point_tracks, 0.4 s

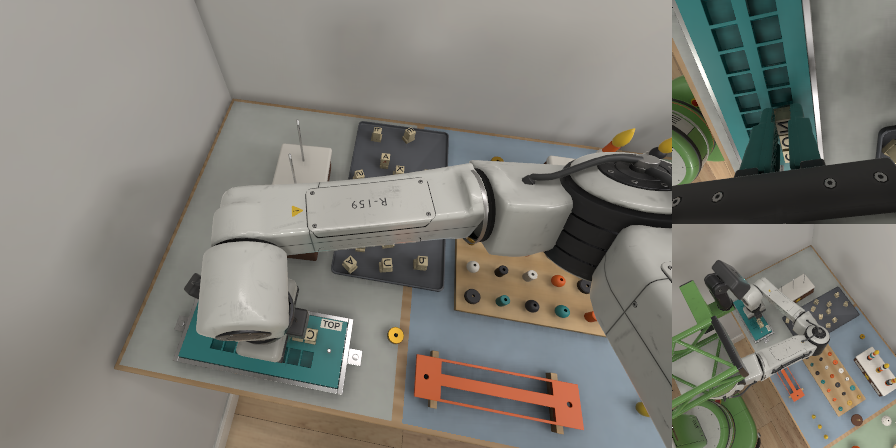R -83 159 481, -1 43 90, 17 -89 43, 15. Base. Head 11 64. Camera 1350, 0 -43 -90
0: (265.8, 314.0, 0.373)
1: (277.6, 339.5, 0.474)
2: (283.3, 316.0, 0.489)
base: (0.000, 0.000, 0.000)
head: (0.190, 1.122)

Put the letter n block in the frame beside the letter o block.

0: (266.3, 314.3, 0.376)
1: (277.1, 343.1, 0.475)
2: (284.3, 312.9, 0.494)
head: (0.193, 1.120)
